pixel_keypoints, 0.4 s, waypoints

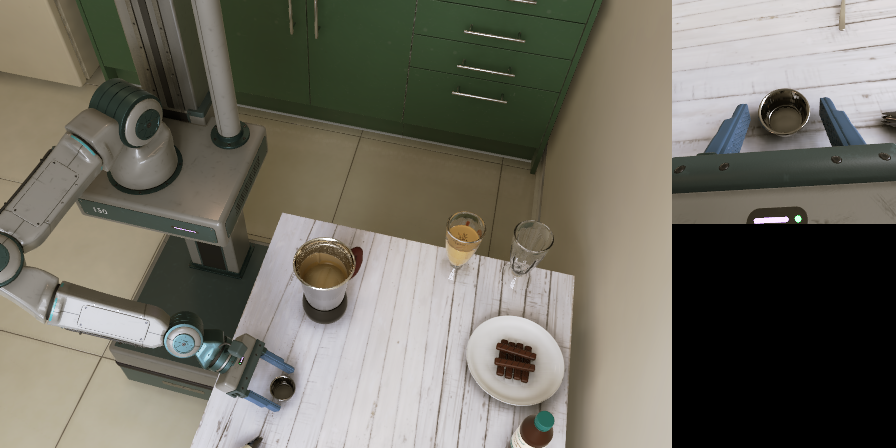R -111 326 1287, 78 53 33, -29 78 -56, 72. Camera 1259, 0 -59 -81

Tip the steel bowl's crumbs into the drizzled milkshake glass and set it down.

R374677473435688475417756472
